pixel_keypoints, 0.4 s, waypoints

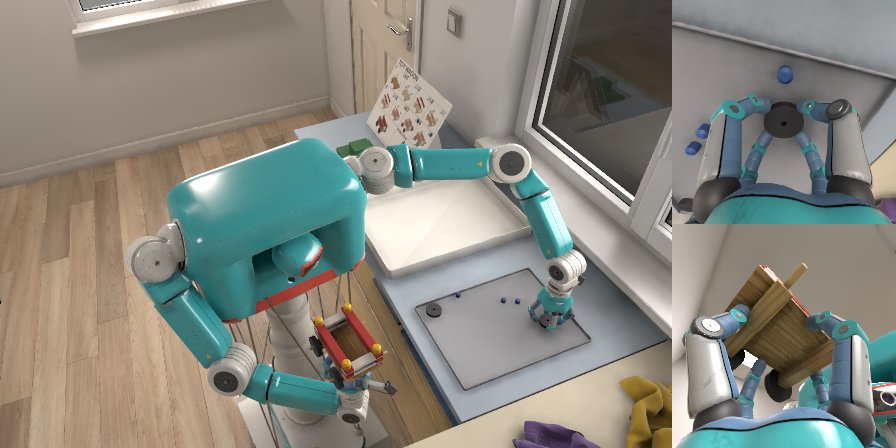R 25 256 1046, -7 -73 -68, -48 -57 67, 93, tips 0 -53 123, 39 0 123, 0 53 123, -41 0 124. L 575 260 1411, 7 73 68, 97 10 -21, 42, tips 0 27 123, 28 0 123, 0 -28 123, -28 0 123. Base. Camera 1203, -6 -73 -68

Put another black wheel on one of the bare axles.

R514735500524716505500661495t500542490i451502471m500445480r549502471 L719596496719640498702637495t500487495i481500492m500520492r520500492 B500500500
